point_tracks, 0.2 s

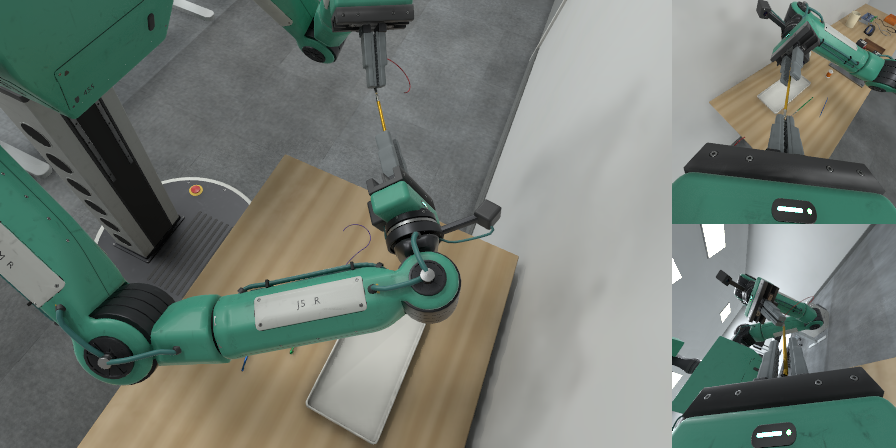R 73 -108 576, -16 -88 45, 53 31 79, 16. L 59 -213 613, 9 98 16, -98 11 -14, 3. Camera 754, 7 -49 -87
0: (408.6, 220.5, 0.522)
1: (381.8, 138.5, 0.562)
2: (393.0, 150.3, 0.590)
10: (368.9, -9.7, 0.593)
11: (367.5, 78.5, 0.611)
12: (382.4, 77.5, 0.614)

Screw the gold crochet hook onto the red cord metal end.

0: (408.3, 220.4, 0.523)
1: (376.6, 141.7, 0.567)
2: (397.1, 146.5, 0.586)
10: (368.8, -9.7, 0.593)
11: (368.2, 78.4, 0.611)
12: (381.5, 77.6, 0.614)
